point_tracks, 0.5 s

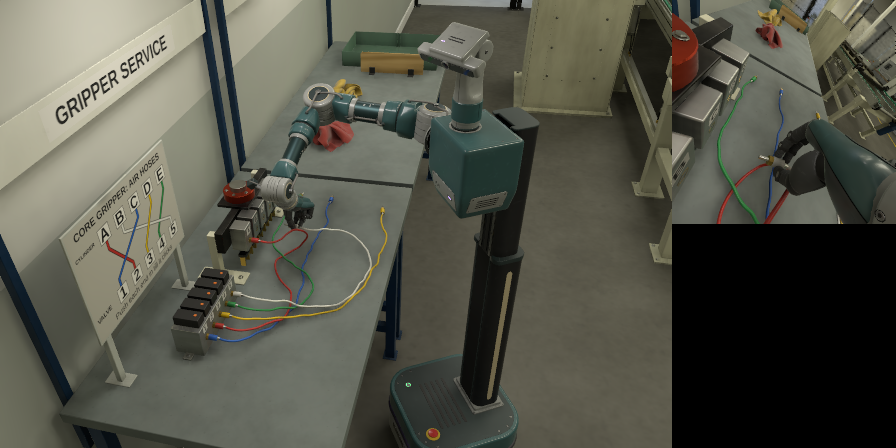R -123 2 1813, -2 79 61, 50 -52 69, 9, tips 15 36 124, 24 59 125, 7 60 125, -10 43 56, -22 42 51. Base. Camera 1164, -4 -81 -58
0: (293.5, 191.3, 1.740)
1: (292.0, 226.2, 1.803)
2: (297.1, 221.3, 1.823)
3: (0.015, 0.036, 0.124)
4: (0.024, 0.059, 0.125)
5: (0.007, 0.060, 0.125)
6: (-0.010, 0.043, 0.056)
7: (-0.022, 0.042, 0.051)
base: (0.000, 0.000, 0.000)

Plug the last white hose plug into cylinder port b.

0: (272.3, 193.9, 1.723)
1: (272.1, 228.7, 1.788)
2: (275.2, 225.0, 1.803)
3: (0.016, 0.049, 0.120)
4: (0.022, 0.052, 0.123)
5: (0.006, 0.052, 0.122)
7: (-0.021, 0.041, 0.051)
